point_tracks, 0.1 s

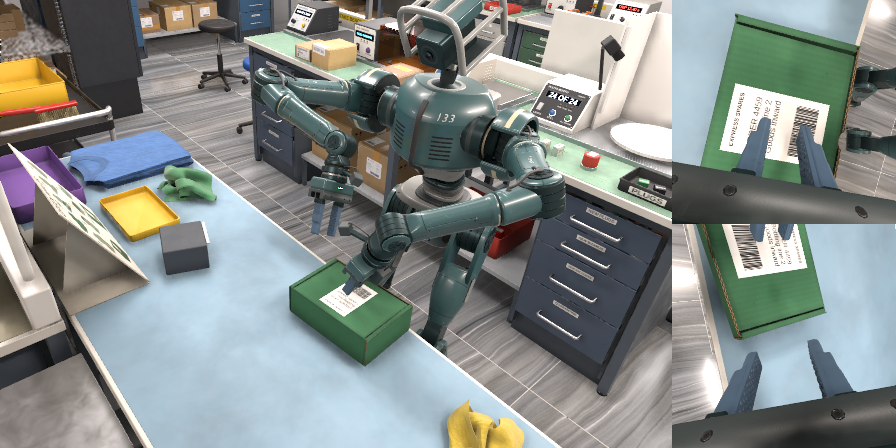R -29 15 1258, -20 98 4, -62 -9 -78, 50. L 39 137 1169, -34 58 74, 69 -38 62, 28. Base. Camera 1726, 4 -83 -56
0: (332.7, 180.2, 1.253)
1: (331.8, 230.5, 1.285)
2: (313.3, 228.1, 1.231)
10: (374.0, 255.5, 1.080)
11: (359.8, 279.3, 1.184)
12: (345.3, 289.1, 1.154)
base: (0.000, 0.000, 0.000)

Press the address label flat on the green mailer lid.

0: (307.7, 167.5, 1.255)
1: (310.1, 216.6, 1.299)
2: (289.5, 216.4, 1.245)
10: (378.3, 255.6, 1.093)
11: (364.0, 279.2, 1.197)
12: (349.8, 288.9, 1.167)
